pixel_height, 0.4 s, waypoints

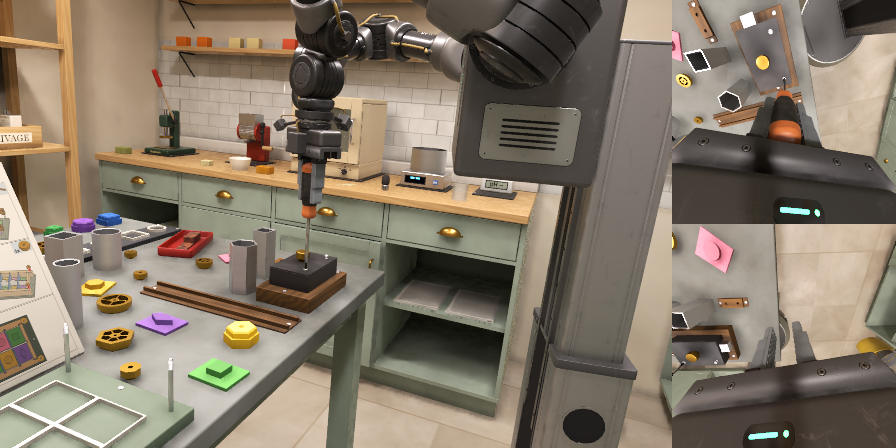R -59 205 1239, 0 100 0, 21 0 98, 24. L -36 174 907, 0 100 0, 60 0 -80, 29. Base. Camera 388, 2 24 97, 100 -7 0

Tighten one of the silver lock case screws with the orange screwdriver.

R305181183500500500500 L309196210500538499471 B500500500
